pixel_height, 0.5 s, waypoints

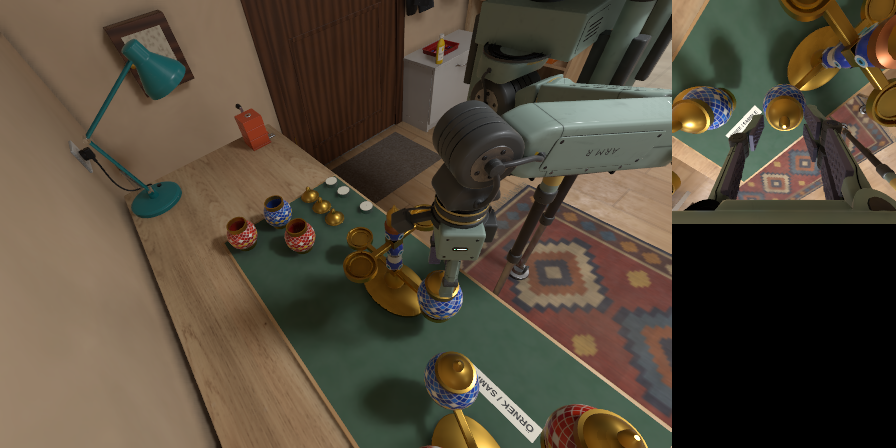R 115 451 269, 0 100 -1, 13 1 99, 51. Base. Camera 664, -11 75 65, 99 14 0

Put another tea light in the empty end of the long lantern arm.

R445247263500501500499 B500500500
